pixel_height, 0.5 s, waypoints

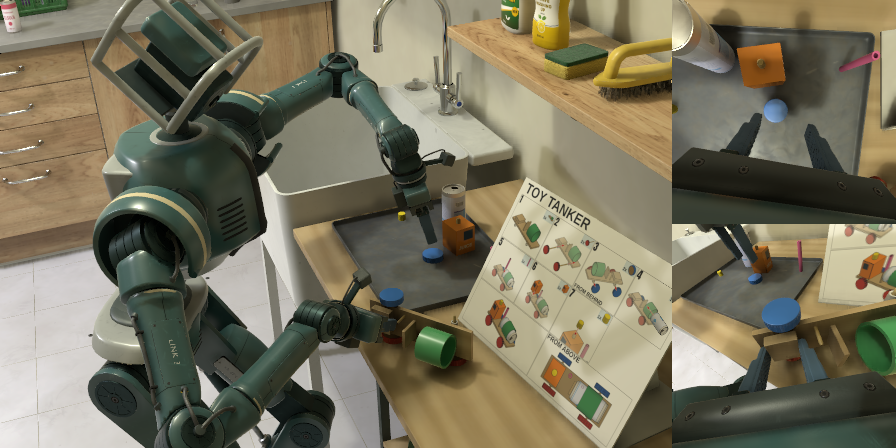R 9 949 1326, 49 53 69, 82 0 -58, 39. L 124 921 1601, 24 97 2, 9 0 -100, 60. Base. Camera 1005, -4 49 87, 100 7 0

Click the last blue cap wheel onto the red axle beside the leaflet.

R378320056500500500490 L433250020500491498500
